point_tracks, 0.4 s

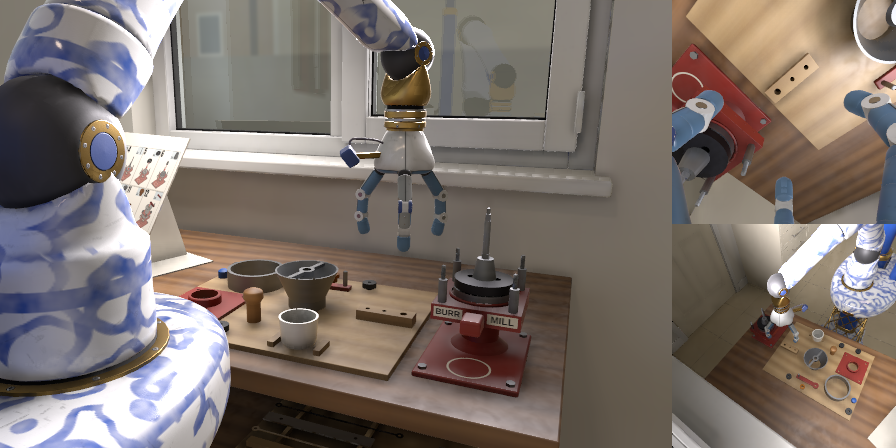R 98 10 827, 0 97 23, 7 -23 97, 111, tips 0 -64 146, 55 32 147, -55 32 147. Camera 352, 0 -97 -23
0: (403.1, 148.9, 0.800)
1: (402.7, 241.1, 0.764)
2: (398.7, 219.9, 0.891)
3: (0.000, -0.064, 0.146)
4: (0.055, 0.032, 0.147)
5: (-0.055, 0.032, 0.147)

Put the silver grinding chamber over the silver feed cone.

0: (346.4, 156.2, 0.860)
1: (338.6, 242.1, 0.823)
2: (351.3, 222.1, 0.952)
3: (0.000, -0.065, 0.146)
4: (0.057, 0.033, 0.147)
5: (-0.056, 0.033, 0.147)
